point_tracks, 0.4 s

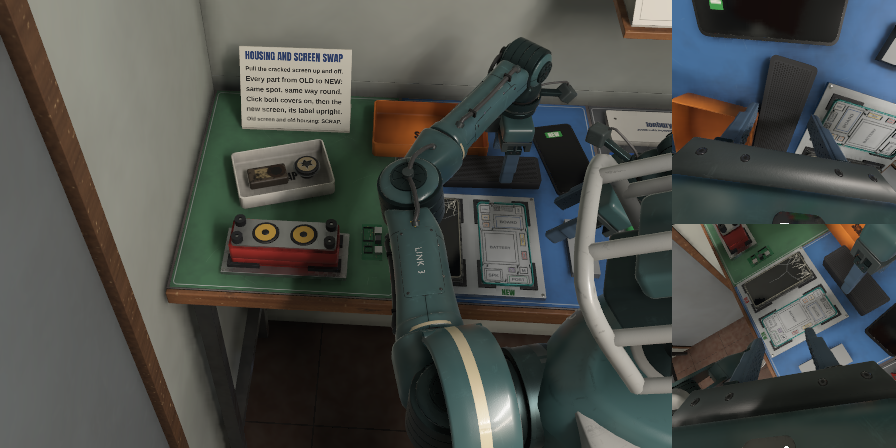R 327 -9 1134, -55 35 76, 36 -72 59, 57. L 286 -111 1333, 0 63 77, 0 77 -63, 70. Base. Camera 1010, 0 -63 -77
0: (628.3, 184.8, 1.043)
1: (554.6, 236.2, 1.111)
2: (564.3, 198.4, 1.157)
10: (514.6, 105.7, 1.240)
11: (505.8, 177.5, 1.305)
12: (498.8, 139.6, 1.362)
base: (0.000, 0.000, 0.000)

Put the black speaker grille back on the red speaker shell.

0: (628.4, 184.8, 1.043)
1: (554.6, 236.2, 1.111)
2: (564.4, 198.4, 1.157)
10: (514.1, 106.6, 1.241)
11: (505.4, 178.3, 1.306)
12: (498.4, 140.3, 1.363)
